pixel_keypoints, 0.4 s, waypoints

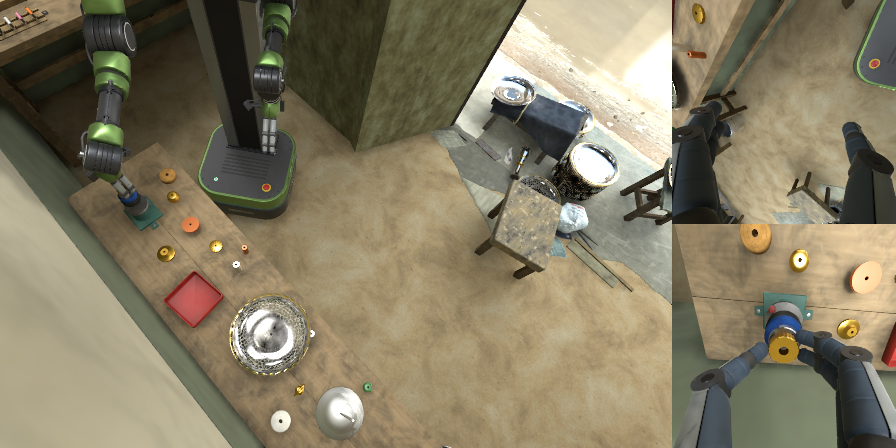R -642 -108 1128, -9 40 91, 81 56 -17, 30, tips 0 -26 146, 12 21 147, -12 21 146. L -218 -291 1276, -10 75 65, 0 -65 76, 126, tips 0 75 145, 12 -74 147, -12 -74 147. Base. Camera 1226, 9 -40 -91

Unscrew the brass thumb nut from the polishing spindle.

R268412500282444495291444505t500523491i500481493m500481493 L435320500 B500500500
